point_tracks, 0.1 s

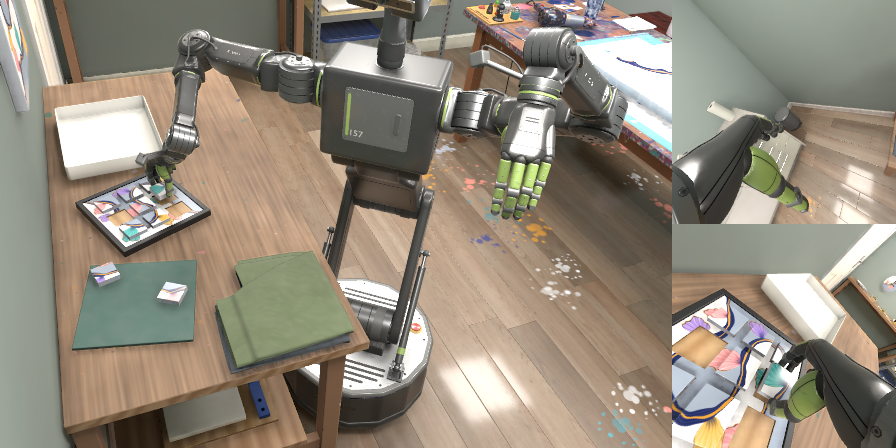R -472 -101 1652, -6 77 63, -69 -49 53, 49, tips 16 15 124, 24 79 126, 6 79 125, -10 42 59, -22 40 54. L 271 -59 983, -6 76 65, 30 -61 74, 96, tips 15 12 123, 21 -106 124, 4 -106 125, -13 -107 122, -28 -104 102. Base. Camera 1871, 6 -76 -65
0: (155.8, 148.5, 1.575)
1: (168.3, 191.8, 1.633)
2: (154.6, 180.2, 1.670)
3: (0.016, 0.015, 0.124)
4: (0.024, 0.079, 0.126)
5: (0.006, 0.079, 0.125)
6: (-0.010, 0.042, 0.059)
7: (-0.022, 0.040, 0.054)
10: (521.6, 122.4, 0.905)
11: (505.8, 167.3, 1.026)
12: (499.1, 207.8, 0.940)
13: (0.015, 0.012, 0.123)
14: (0.021, -0.106, 0.124)
15: (0.004, -0.106, 0.125)
16: (-0.013, -0.107, 0.122)
17: (-0.028, -0.104, 0.102)
base: (0.000, 0.000, 0.000)

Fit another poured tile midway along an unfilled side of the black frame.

0: (156.1, 150.2, 1.579)
1: (167.0, 191.9, 1.641)
2: (156.4, 182.7, 1.670)
3: (0.016, 0.024, 0.123)
4: (0.023, 0.075, 0.126)
5: (0.006, 0.075, 0.124)
6: (-0.010, 0.042, 0.058)
7: (-0.021, 0.040, 0.054)
10: (521.5, 122.6, 0.905)
11: (505.8, 167.4, 1.026)
12: (499.0, 207.9, 0.940)
